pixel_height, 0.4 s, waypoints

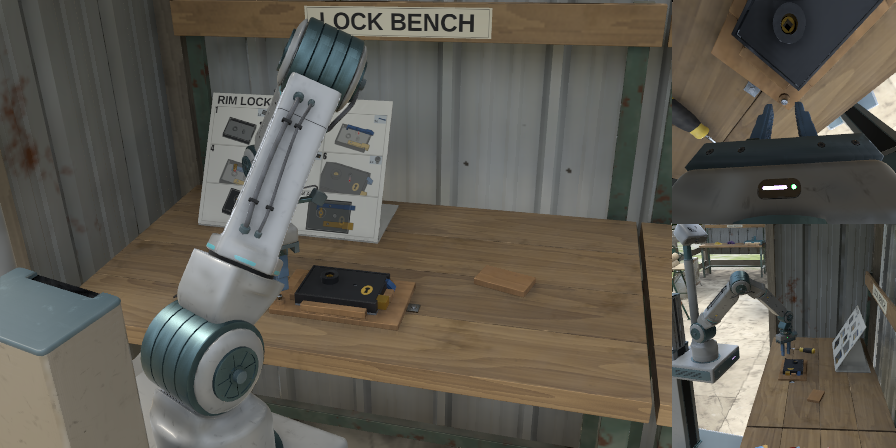R -137 693 1194, -1 100 -1, 46 0 -89, 31. Base. Camera 754, -2 44 90, 100 5 0

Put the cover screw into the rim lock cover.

R278290036501500500500 B500500500
